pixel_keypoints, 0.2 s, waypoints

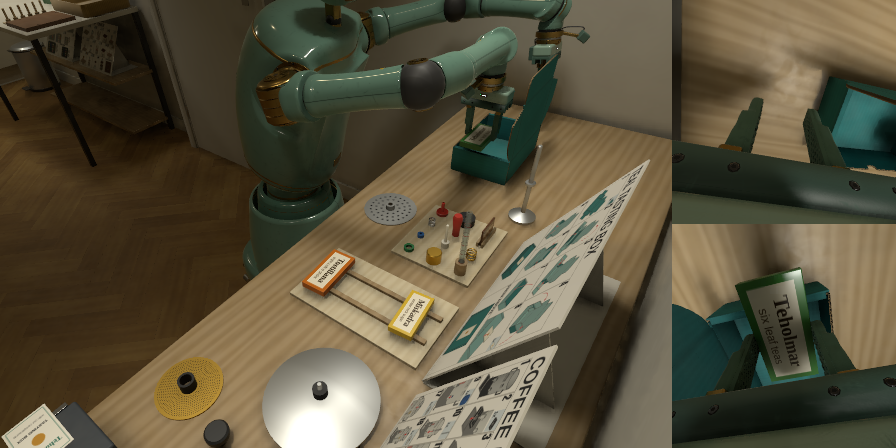R 369 -234 1118, 5 78 63, -79 -36 50, 56. L 597 -392 1264, 10 88 46, -62 42 -67, 44. Base. Camera 666, -6 -77 -63

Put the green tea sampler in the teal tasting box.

R659290533663362532639351528 L710229500 B500500500
